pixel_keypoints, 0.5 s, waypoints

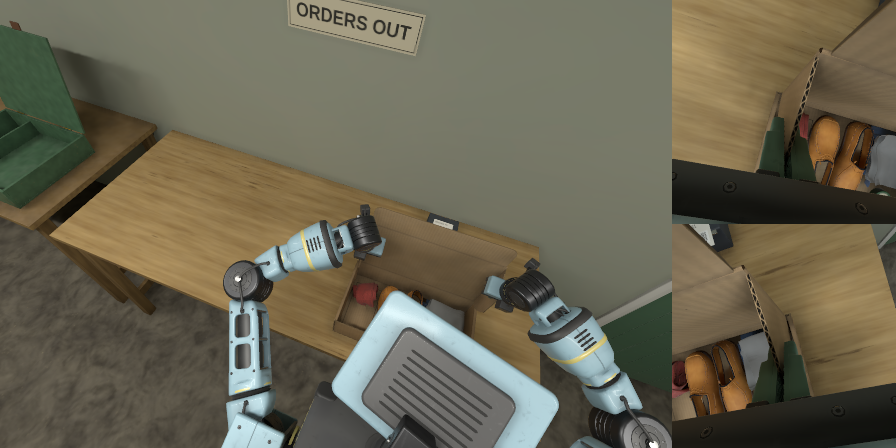R 443 200 905, 10 27 96, 91 37 -20, 3. L 81 76 977, 6 26 96, 96 26 -13, 3. Base. Camera 1071, 6 -60 -79

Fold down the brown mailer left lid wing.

R670599504649601504660609500 L530525498532538499522536499 B500500500
